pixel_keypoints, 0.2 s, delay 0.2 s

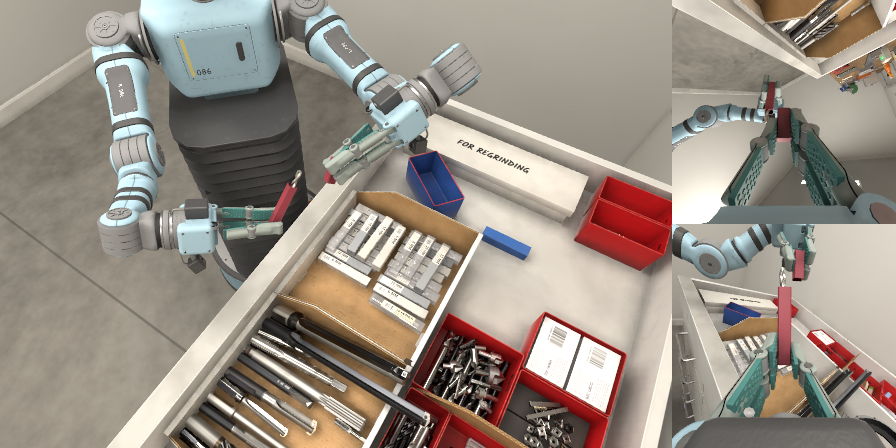R -111 0 715, 96 -6 26, 25 52 -82, 15. L 3 -94 662, -78 62 8, 37 56 -74, 15. Camera 839, -1 -54 -84

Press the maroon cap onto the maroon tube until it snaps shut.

R361505500434494491435504509 L550323501483381499481374485
